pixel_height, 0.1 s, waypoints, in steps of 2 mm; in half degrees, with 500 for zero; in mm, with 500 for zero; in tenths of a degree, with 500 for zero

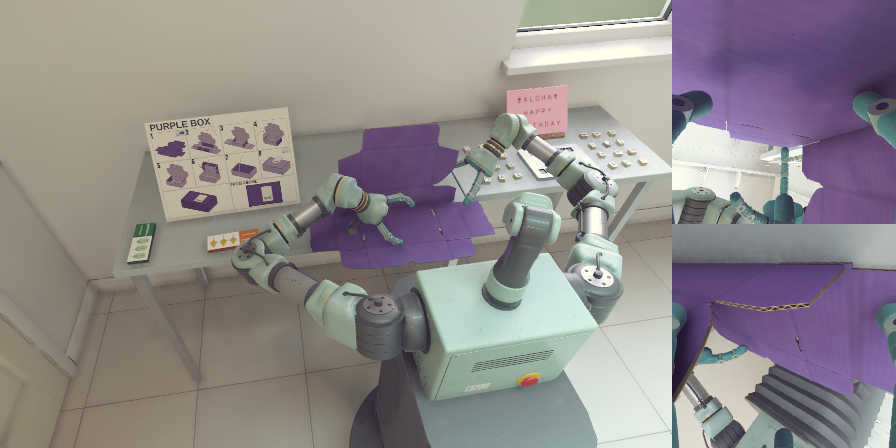R 351 844 945, -60 70 -39, 73 28 -62, 142, tips 0 -85 146, 71 41 147, -71 41 147. L 161 877 859, 68 70 21, -66 46 59, 116, tips 0 65 147, 58 -33 147, -58 -33 146. Base. Camera 1724, -1 72 70, 100 2 0

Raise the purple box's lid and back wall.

R455195434500500500500t500506502i500500500m500500500 L394222421499499500512t500518496i501500500m500500500 B500499500
